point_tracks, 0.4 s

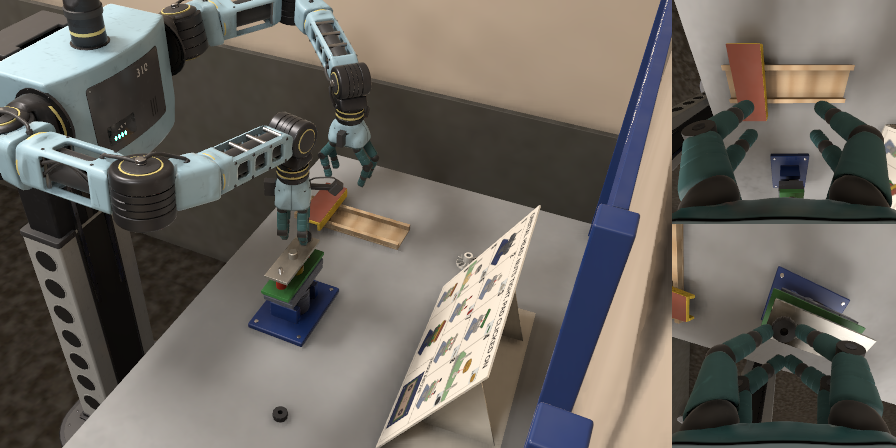R -80 17 1359, -1 78 63, -4 63 -78, 20, tips 19 -18 131, 19 19 131, -19 7 128, -19 -5 127. L 27 -114 1544, -1 78 63, 90 28 -34, 62, tips 19 39 131, 19 -39 131, -19 -39 131, -19 39 131. Base. Camera 1035, 1 -78 -63
0: (292.1, 181.2, 1.283)
1: (294.6, 225.2, 1.375)
2: (292.7, 238.6, 1.343)
3: (0.019, -0.018, 0.131)
4: (0.019, 0.019, 0.131)
5: (-0.019, 0.007, 0.128)
6: (-0.019, -0.005, 0.127)
10: (348.6, 123.5, 1.469)
11: (364.5, 175.8, 1.531)
12: (330.6, 166.2, 1.558)
13: (0.019, 0.039, 0.131)
14: (0.019, -0.039, 0.131)
15: (-0.019, -0.039, 0.131)
16: (-0.019, 0.039, 0.131)
base: (0.000, 0.000, 0.000)

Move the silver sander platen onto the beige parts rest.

0: (290.3, 172.1, 1.261)
1: (291.7, 219.7, 1.347)
2: (293.0, 228.3, 1.327)
3: (0.019, -0.007, 0.128)
4: (0.019, 0.002, 0.125)
5: (-0.019, 0.000, 0.125)
6: (-0.019, 0.001, 0.124)
10: (347.6, 124.3, 1.464)
11: (363.7, 176.9, 1.525)
12: (329.5, 167.2, 1.553)
13: (0.019, 0.039, 0.132)
15: (-0.019, -0.040, 0.131)
16: (-0.019, 0.040, 0.131)
